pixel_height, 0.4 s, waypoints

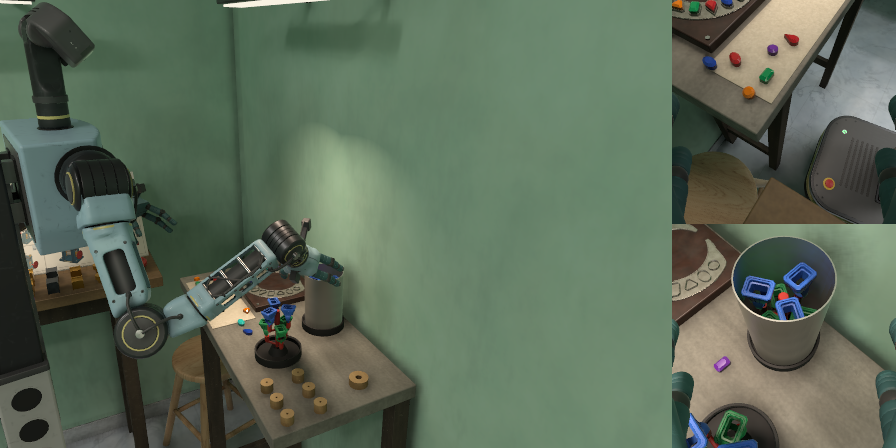R -48 534 1084, 22 65 73, 96 -1 -28, 112, tips 19 -67 132, 19 67 131, -19 66 131, -19 -66 131. L -548 584 1446, 68 59 -44, -51 -5 -86, 112, tips 19 66 131, 19 -66 131, -19 -66 131, -19 66 131. Base. Camera 741, 1 36 93, 100 -2 0

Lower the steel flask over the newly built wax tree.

done
